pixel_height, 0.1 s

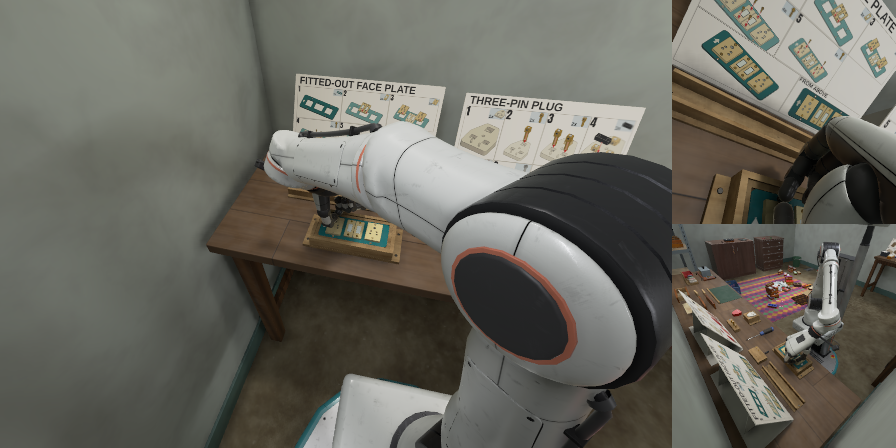R 6 561 510, 8 99 -9, 58 3 82, 0, tips 23 53 155, 26 77 157, 9 62 97, -14 58 87, -31 57 78. Base. Camera 605, 0 75 66, 100 0 0

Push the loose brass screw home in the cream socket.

R336217049503499503504t501495500i499508500m500499505r500499504l500500502 B500500500
